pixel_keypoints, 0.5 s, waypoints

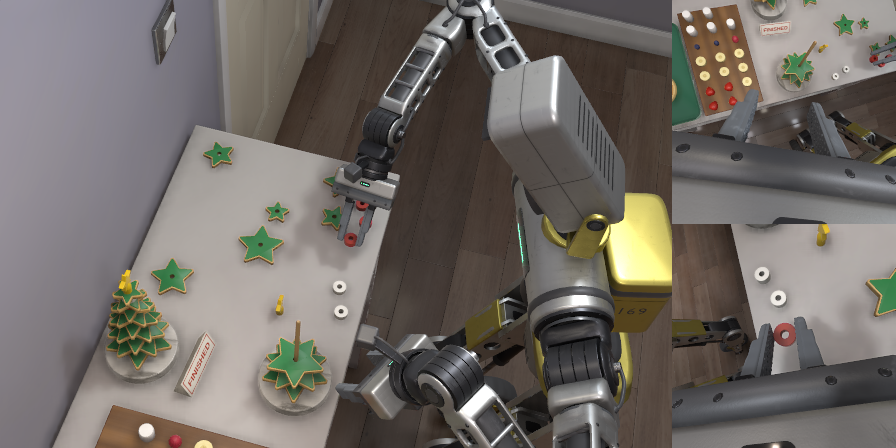R 28 23 1769, -27 93 26, -94 -31 14, 24. L 34 205 1312, -48 11 87, 66 -61 44, 55. Base. Camera 1564, 6 -55 -84

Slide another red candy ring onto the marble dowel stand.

R508460389499567391478556390 L572725500 B500500500
